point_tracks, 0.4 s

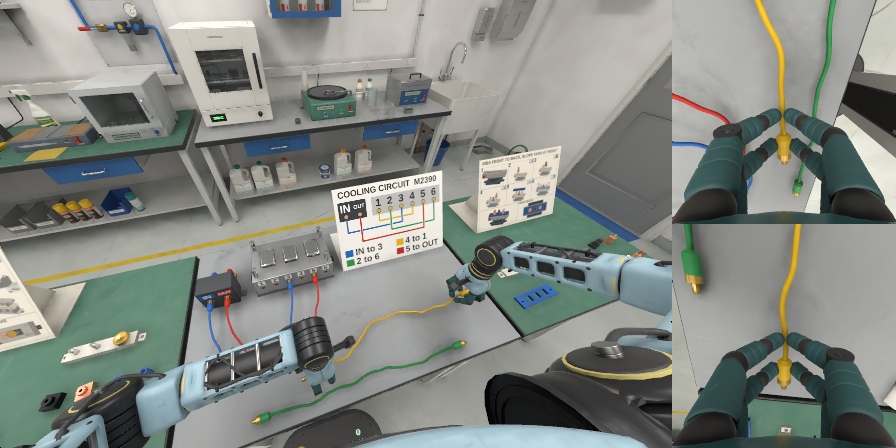R 389 222 704, 0 70 72, -43 -65 63, 1, tips 18 -7 132, 19 10 132, -19 13 130, -19 -13 130. L -41 368 564, 1 70 72, 40 65 -64, 1, tips 19 7 132, 19 -10 131, -19 -13 130, -19 13 130. Base. Camera 715, 0 -70 -72
0: (476.0, 273.1, 0.618)
1: (461.5, 296.5, 0.697)
2: (456.3, 290.9, 0.710)
3: (0.018, -0.007, 0.132)
4: (0.019, 0.010, 0.132)
5: (-0.019, 0.013, 0.130)
6: (-0.019, -0.013, 0.130)
10: (315.2, 356.1, 0.478)
11: (320.1, 373.7, 0.557)
12: (317.1, 364.7, 0.571)
13: (0.019, 0.007, 0.132)
14: (0.019, -0.010, 0.131)
15: (-0.019, -0.013, 0.130)
16: (-0.019, 0.013, 0.130)
base: (0.000, 0.000, 0.000)

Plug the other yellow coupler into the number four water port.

0: (448.5, 264.3, 0.571)
1: (436.5, 290.1, 0.651)
2: (431.1, 284.7, 0.663)
3: (0.018, 0.022, 0.113)
4: (0.019, -0.029, 0.102)
5: (-0.019, -0.024, 0.106)
6: (-0.019, 0.024, 0.106)
10: (286.9, 339.9, 0.449)
11: (295.2, 360.8, 0.528)
12: (294.0, 351.7, 0.541)
13: (0.019, -0.022, 0.113)
14: (0.019, 0.029, 0.103)
15: (-0.019, 0.023, 0.105)
16: (-0.019, -0.023, 0.106)
